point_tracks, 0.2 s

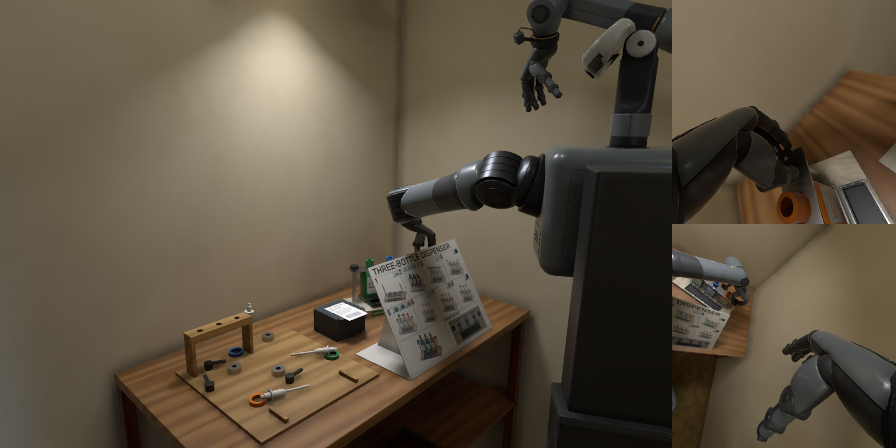R 540 -322 1209, 36 93 3, -11 1 99, 96, tips 17 -13 122, 29 106 123, 6 107 125, -18 107 121. L 314 113 1668, 0 97 23, -84 12 -53, 26, tips 18 -24 124, 25 -66 125, 6 -66 125, -13 -42 57. Base. Camera 653, -1 -97 -23
0: (526.9, 55.4, 1.205)
1: (556.0, 92.6, 1.152)
2: (531.2, 104.8, 1.267)
3: (0.017, -0.013, 0.122)
4: (0.029, 0.106, 0.123)
5: (0.006, 0.107, 0.125)
6: (-0.018, 0.107, 0.121)
10: (424.3, 221.9, 1.641)
11: (418.0, 255.5, 1.656)
12: (427.4, 253.6, 1.680)
13: (0.018, -0.024, 0.124)
14: (0.025, -0.066, 0.125)
15: (0.006, -0.066, 0.125)
16: (-0.013, -0.042, 0.057)
base: (0.000, 0.000, 0.000)

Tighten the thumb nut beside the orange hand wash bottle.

0: (526.7, 55.4, 1.206)
1: (555.8, 92.6, 1.152)
2: (531.0, 104.8, 1.267)
4: (0.029, 0.106, 0.124)
10: (424.2, 221.9, 1.642)
11: (418.3, 256.1, 1.650)
12: (426.4, 253.0, 1.688)
13: (0.018, -0.020, 0.124)
14: (0.025, -0.071, 0.125)
15: (0.006, -0.072, 0.125)
16: (-0.013, -0.041, 0.060)
